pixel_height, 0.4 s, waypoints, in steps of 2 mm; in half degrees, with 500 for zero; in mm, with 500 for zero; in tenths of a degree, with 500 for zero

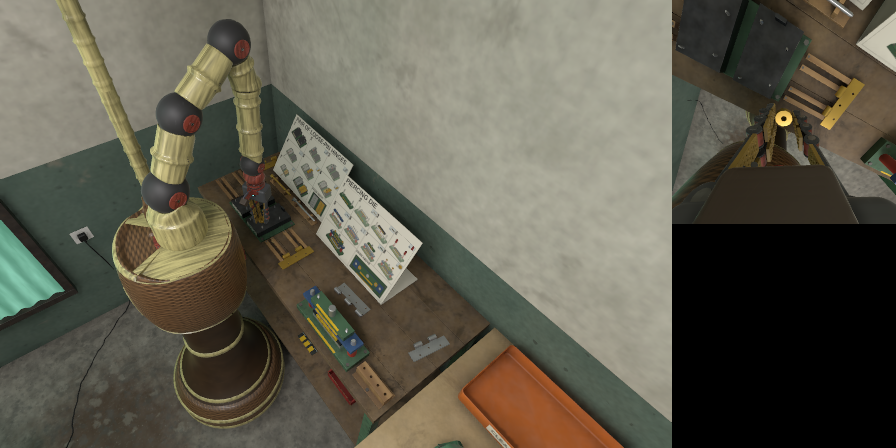R -259 1195 1052, -1 100 1, 93 1 -38, 26. Base. Camera 2173, 2 76 65, 100 -3 0

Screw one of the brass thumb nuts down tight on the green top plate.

R281240494500465499474 B500500500
